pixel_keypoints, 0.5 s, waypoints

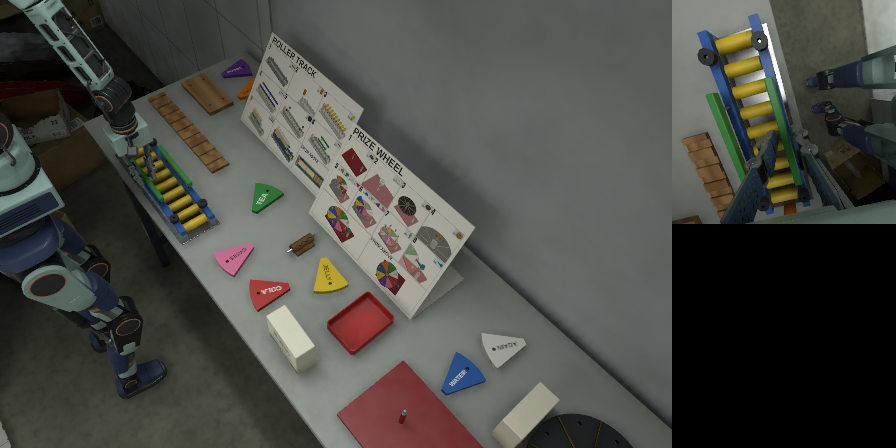R -520 -134 1483, -1 59 81, -79 50 -37, 24. Base. Camera 1223, 1 -59 -80

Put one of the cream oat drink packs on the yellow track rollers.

R296373494316416494301427493 B500500500
